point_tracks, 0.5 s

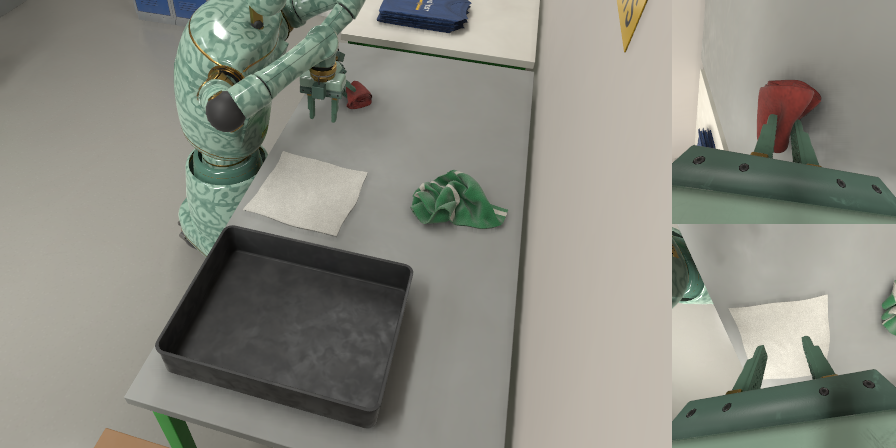R -34 -291 1472, -1 69 72, 96 20 -18, 49. L 45 -445 1849, 70 33 63, -66 64 40, 20. Base. Camera 1063, 1 -69 -72
0: (321.8, 74.3, 1.386)
1: (309.9, 112.1, 1.479)
2: (334.8, 116.3, 1.466)
10: (322.8, 72.6, 1.773)
11: (344.3, 95.1, 1.857)
12: (352.3, 86.3, 1.841)
base: (0.000, 0.000, 0.000)

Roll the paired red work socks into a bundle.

0: (321.8, 74.3, 1.386)
1: (309.9, 112.1, 1.479)
2: (334.7, 116.2, 1.466)
10: (322.6, 71.3, 1.770)
11: (343.0, 95.0, 1.856)
12: (353.2, 83.8, 1.836)
